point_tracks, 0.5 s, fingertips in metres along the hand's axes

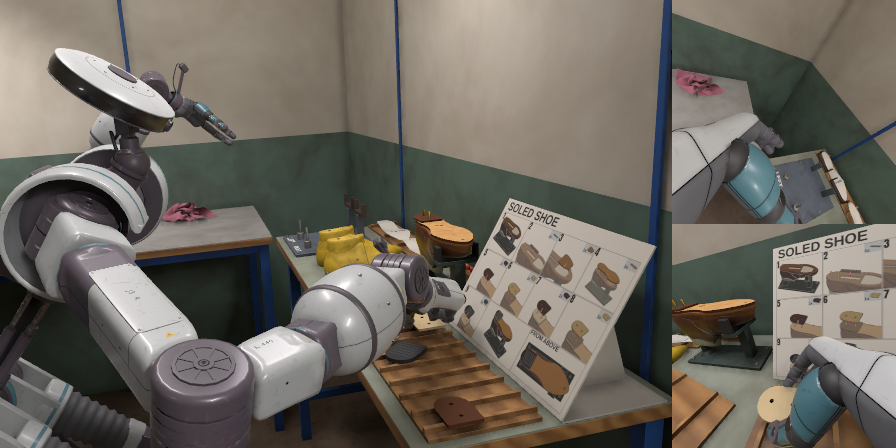R 188 196 1243, -12 61 79, 97 -12 23, 34, tips 21 19 153, 22 94 155, 9 54 81. L -342 -287 1881, 83 55 -2, 3 -9 -100, 119, tips 21 14 152, 30 -130 154, 6 -130 154. Base. Camera 531, -6 -97 -23
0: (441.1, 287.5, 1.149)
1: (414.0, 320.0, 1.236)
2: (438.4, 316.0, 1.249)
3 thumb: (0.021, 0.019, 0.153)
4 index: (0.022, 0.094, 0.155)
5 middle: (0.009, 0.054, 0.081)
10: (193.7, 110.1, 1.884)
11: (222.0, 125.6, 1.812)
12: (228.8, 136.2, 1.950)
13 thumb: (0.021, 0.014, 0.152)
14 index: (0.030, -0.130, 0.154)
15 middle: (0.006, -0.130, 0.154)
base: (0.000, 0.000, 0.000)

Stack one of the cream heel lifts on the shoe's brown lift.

0: (440.4, 231.1, 1.164)
1: (416.8, 266.7, 1.254)
2: (434.6, 264.2, 1.263)
3 thumb: (0.022, 0.031, 0.152)
4 index: (0.024, 0.082, 0.154)
5 middle: (0.009, 0.055, 0.079)
10: (193.6, 110.1, 1.884)
11: (221.9, 125.6, 1.812)
12: (228.7, 136.2, 1.950)
